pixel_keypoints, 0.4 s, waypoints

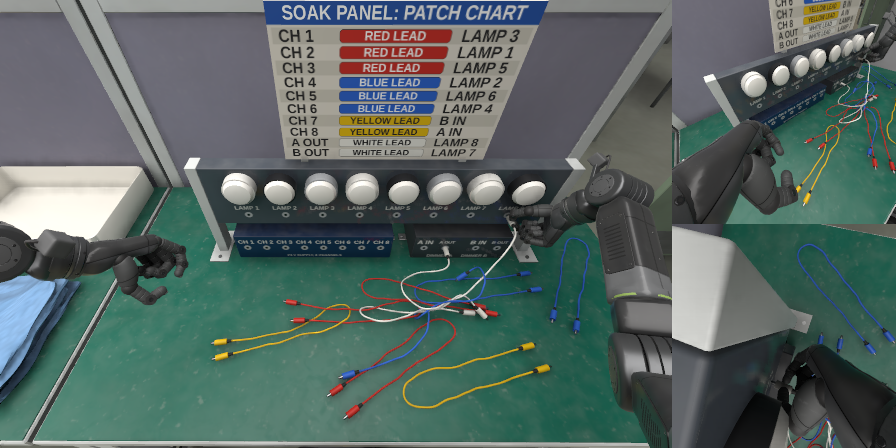R 411 -5 743, -75 1 66, 55 56 61, 0, tips 18 37 106, 18 58 108, 7 45 63, -10 43 56, -22 42 51. L -274 105 527, 46 74 49, -32 65 -69, 13, tips 17 -27 106, 18 -66 108, 6 -43 75, -10 -40 66, -22 -39 60. Base. Head 0 47. Camera 1485, 0 -68 -73

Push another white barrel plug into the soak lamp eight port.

R731493500668491501670498501t502517489i504482488m500500500r500500500l501499501 L282515498331604497346578503t500500500i500500500m501500500r500500500l501500500 B500500500
